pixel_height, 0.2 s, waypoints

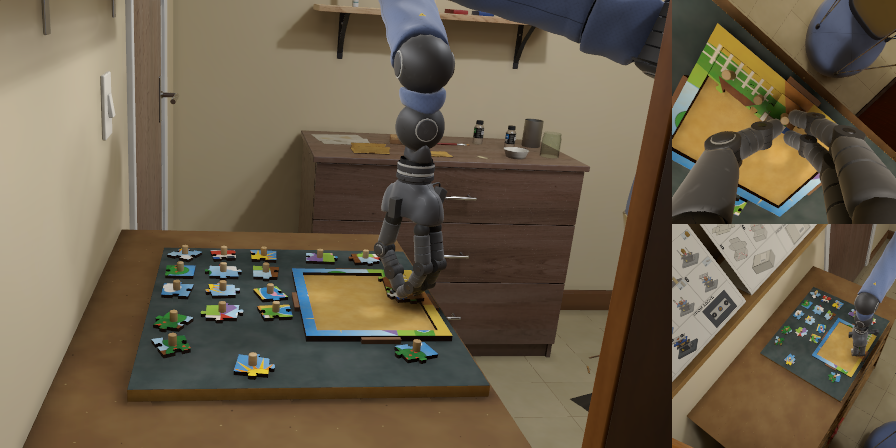R 145 450 1120, 0 100 -1, 69 -1 -73, 3, tips 0 -13 177, 15 15 178, -15 11 178. Base. Camera 510, 2 30 95, 100 -7 0

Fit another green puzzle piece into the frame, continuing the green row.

R403282060500501500498t500502499i500499500m500500500 B500500500
